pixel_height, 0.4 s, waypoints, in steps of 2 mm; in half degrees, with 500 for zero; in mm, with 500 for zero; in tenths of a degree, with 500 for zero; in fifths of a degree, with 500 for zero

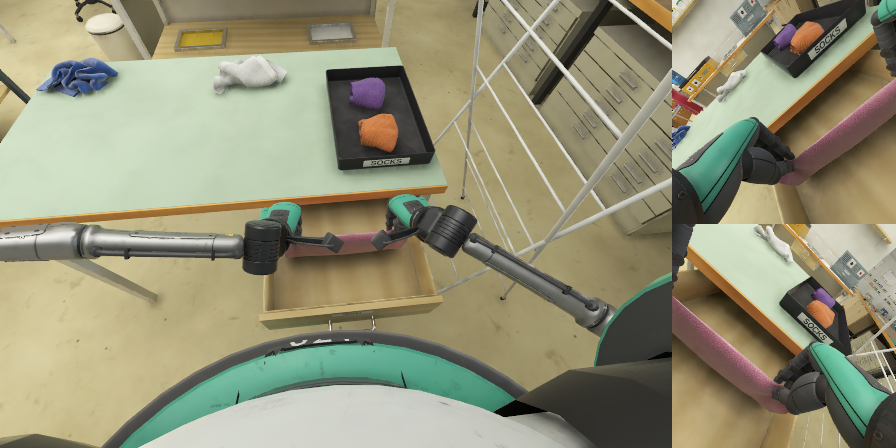R 134 562 310, -2 100 5, -22 -6 97, 3, tips 17 34 125, 22 52 126, 1 51 126, -13 47 122, -27 49 109. L -88 549 284, 0 100 5, -1 5 -100, 0, tips 16 -39 125, 22 -51 126, 3 -49 126, -13 -47 121, -27 -49 110. Base. Head -6 57. Camera 1367, 0 87 50, 100 0 0

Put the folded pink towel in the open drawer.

R393252384496500499497t504541478i497474487m504486492r500501500 L296258391495500500500t505458476i496525487m502512493r500500500l500500500 B500500500
